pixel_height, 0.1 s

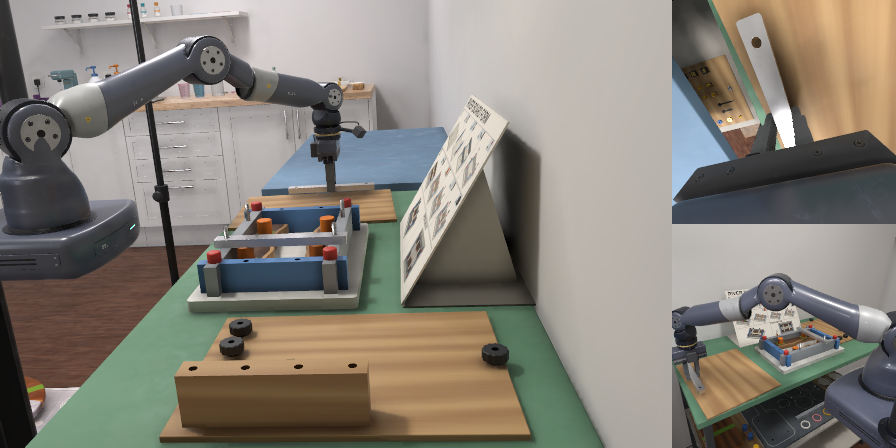R -35 347 1524, 0 100 0, -7 0 -100, 23. Base. Camera 379, -2 28 96, 100 7 0

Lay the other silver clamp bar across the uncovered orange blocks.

R328178056500500500477 B500500500
